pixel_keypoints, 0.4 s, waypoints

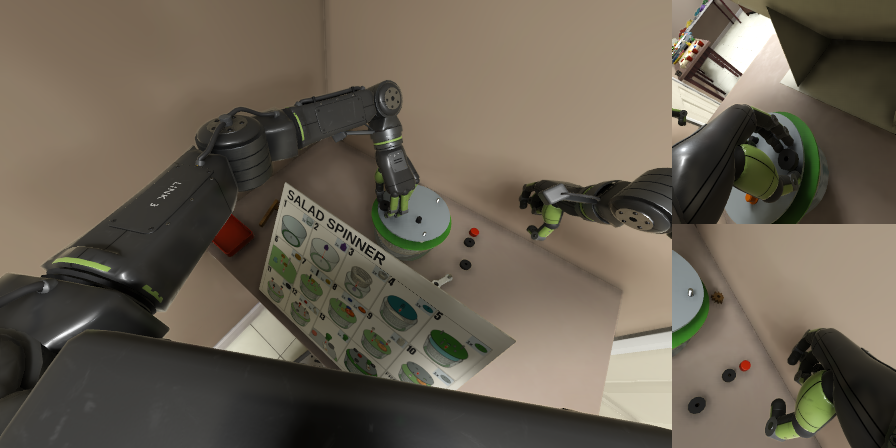R 407 -9 533, 0 56 83, 15 -82 55, 30, tips 16 16 107, 16 77 108, 6 44 75, -10 40 66, -21 40 59. L 119 -45 588, 0 56 83, -43 -75 50, 32, tips 15 -23 124, 24 -70 126, 6 -70 125, -10 -41 64, -22 -39 58. Base. Head 9 56. Camera 604, 0 -56 -83

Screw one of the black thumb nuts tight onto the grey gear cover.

R728435500688505504683481497t500500499i499501500m500499500r500500500l500500500 L558413500537464489560475512t500500500i500500500m501500500r500500502l500500501 B500500500 E502500
